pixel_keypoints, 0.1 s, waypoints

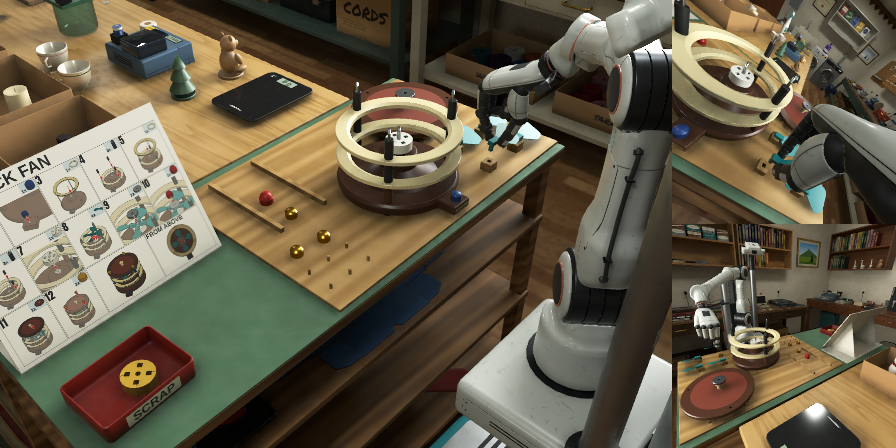R 341 -187 1499, -1 75 66, -72 -47 51, 1, tips 21 51 176, 23 82 178, 9 63 91, -14 59 81, -31 59 73. Base. Camera 883, -3 -78 -62

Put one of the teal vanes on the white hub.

R663262474659343474650335478t501505499i501494498m500499501r500501500l501499501 B500500500
